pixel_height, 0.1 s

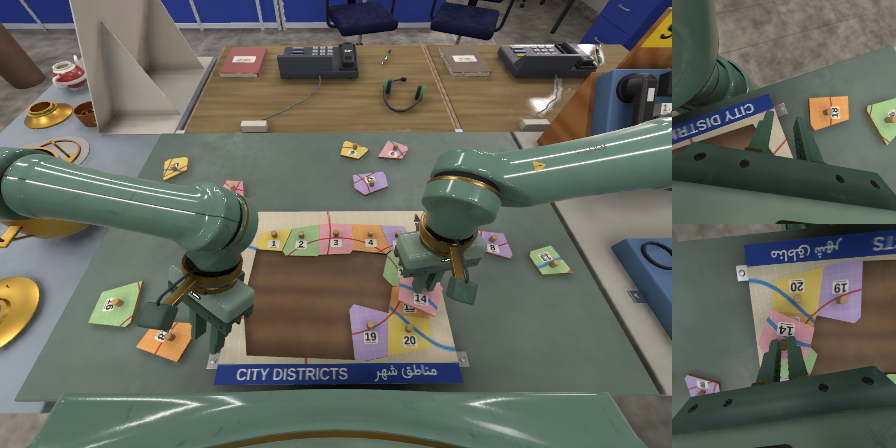R 149 426 154, 4 98 -17, -99 1 -17, 11. L -196 426 71, -28 84 -46, -85 1 53, 29. Base. Head 0 57. Camera 500, 0 84 54, 100 0 0

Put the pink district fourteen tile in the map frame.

R391279070500486501489 L175333071498532503500 B500500500
